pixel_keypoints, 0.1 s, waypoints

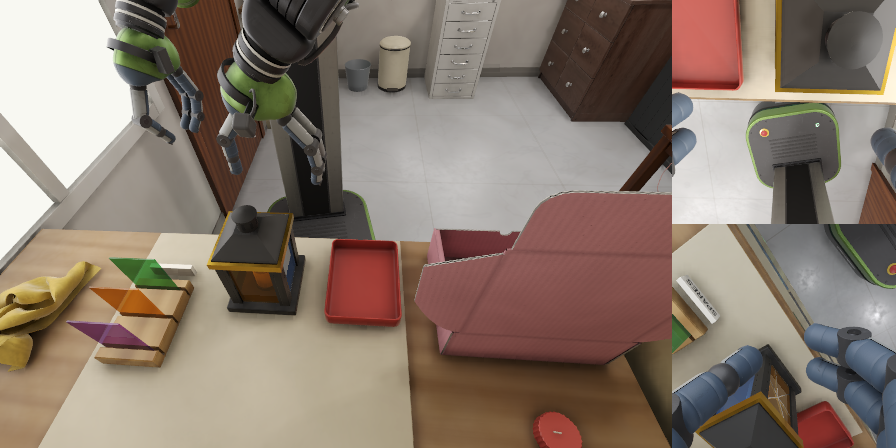R -267 -162 553, 4 67 74, 52 -65 55, 26, tips 0 -22 146, 12 21 146, -12 21 146. L -88 -82 477, 5 67 74, -99 -8 13, 108, tips 0 63 145, 12 -62 147, -12 -62 147. Base. Camera 547, -4 -67 -74

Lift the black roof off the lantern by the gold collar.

R310244500331367497355346502t500500500i500500500m500500500 L423296502400411502483419502t500500500i500499499m500499499 B518448531
